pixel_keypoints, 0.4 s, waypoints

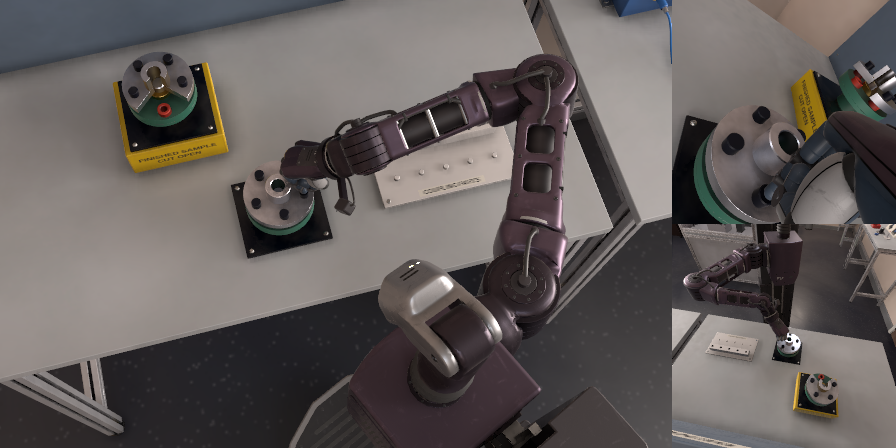R -56 -59 1351, -1 36 93, -96 -28 9, 0, tips 18 37 68, 15 35 103, 5 37 62, -9 34 56, -19 32 50. Base. Camera 2195, 0 -36 -93

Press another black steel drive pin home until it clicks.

R462393496471444496459439497t500501500i498513504m500500500r500500501l500500500 B500500500
